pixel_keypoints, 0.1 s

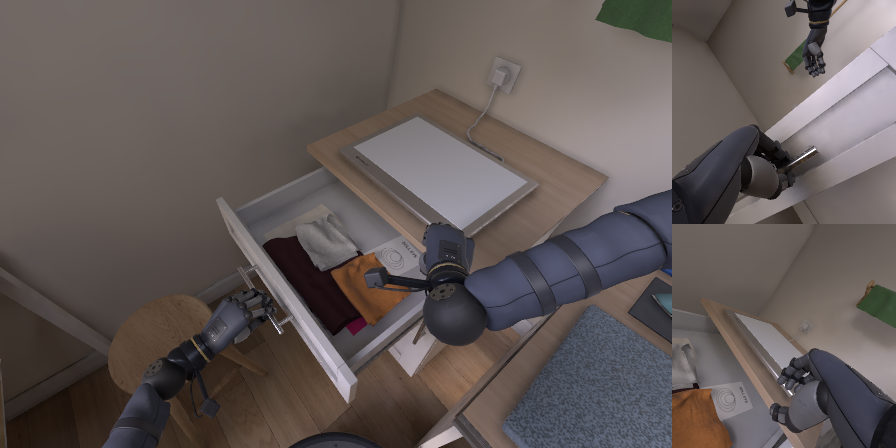R 172 55 600, 7 24 97, 28 -94 21, 28, tips 15 26 125, 21 68 125, 4 68 125, -13 69 122, -28 71 110. L -149 194 703, 55 -4 83, -43 84 32, 6, tips 15 -37 125, 21 -56 127, 4 -59 126, -13 -65 122, -27 -59 109. Base. Head 0 50. Camera 1367, 0 -64 -76

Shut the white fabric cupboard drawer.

R606524500587562499592522501t500500500i500500500m500500500r500500500l500499500 L390651506434631504437622507t500496500i500502499m500500500r500500500l500505500 B500500500
